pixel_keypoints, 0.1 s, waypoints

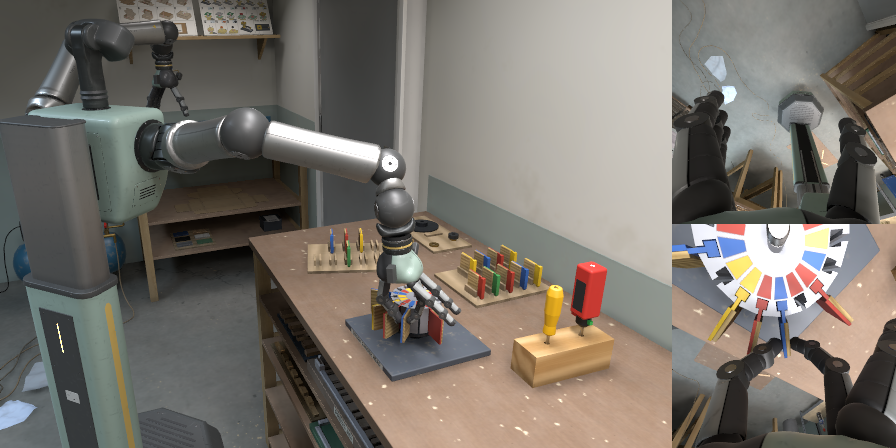R 138 188 1115, 12 94 32, 91 3 -41, 6, tips 0 -11 145, 23 104 128, 0 13 147, -23 104 128. L -609 -412 1983, 1 94 35, 92 13 -38, 126, tips 0 76 145, 23 -74 147, 0 -74 147, -23 -74 147. Base. Camera 678, -1 -94 -35

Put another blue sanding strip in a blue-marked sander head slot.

R560547497558627497573629495t500499500i500500500m500499500r500500500 L330280500349332500318329500 B500500501
